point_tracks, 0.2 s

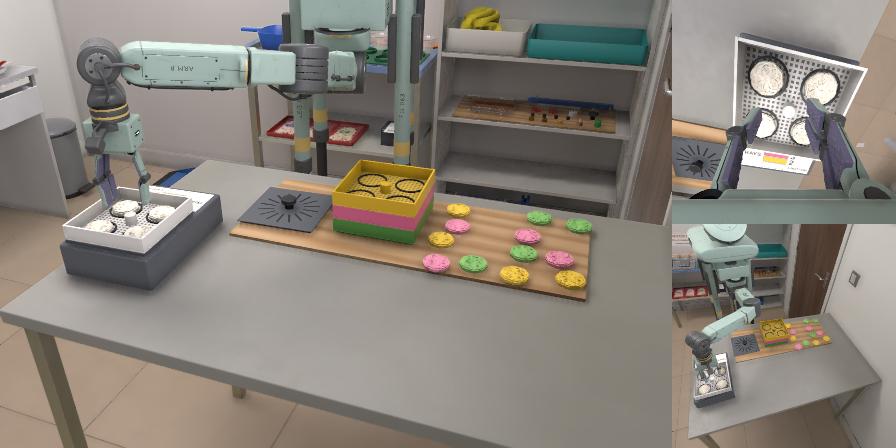R -385 -55 1155, 2 87 49, -99 -4 12, 56. Base. Camera 656, -2 -87 -49
0: (113.2, 131.9, 1.096)
1: (145.8, 194.0, 1.150)
2: (106.3, 192.6, 1.159)
base: (0.000, 0.000, 0.000)

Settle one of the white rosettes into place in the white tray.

0: (113.9, 132.4, 1.089)
1: (145.0, 196.5, 1.137)
2: (108.7, 191.9, 1.157)
